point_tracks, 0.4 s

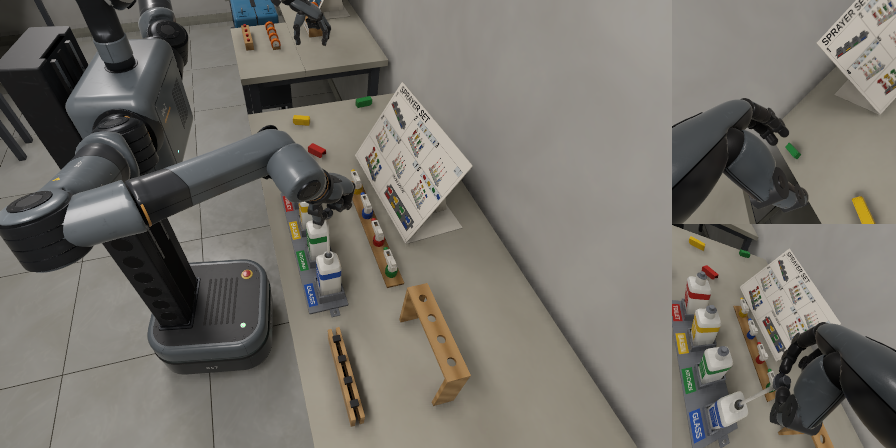R -14 -22 860, 0 66 75, 59 -61 53, 8, tips 17 28 108, 25 61 109, 6 44 63, -13 42 57. L -82 -610 1354, 0 65 76, -100 5 -5, 68, tips 17 -4 124, 27 -89 125, 6 -89 125, -13 -41 66. Base. Camera 1720, 0 -65 -76
0: (327.6, 169.6, 0.770)
1: (324.4, 216.7, 0.852)
2: (332.2, 208.9, 0.867)
3: (0.017, 0.028, 0.108)
4: (0.025, 0.061, 0.109)
5: (0.006, 0.044, 0.063)
6: (-0.013, 0.042, 0.057)
10: (308.7, 0.7, 1.262)
11: (297.0, 39.6, 1.351)
12: (323.6, 38.7, 1.356)
13: (0.017, -0.004, 0.124)
14: (0.027, -0.089, 0.125)
15: (0.006, -0.089, 0.125)
16: (-0.013, -0.041, 0.066)
base: (0.000, 0.000, 0.000)

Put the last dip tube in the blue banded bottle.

0: (327.8, 191.0, 0.812)
1: (325.8, 232.7, 0.897)
2: (331.2, 227.1, 0.908)
3: (0.017, 0.033, 0.105)
4: (0.024, 0.055, 0.106)
6: (-0.013, 0.042, 0.056)
10: (308.7, 0.7, 1.262)
11: (297.0, 39.6, 1.351)
12: (323.6, 38.8, 1.356)
14: (0.028, -0.089, 0.125)
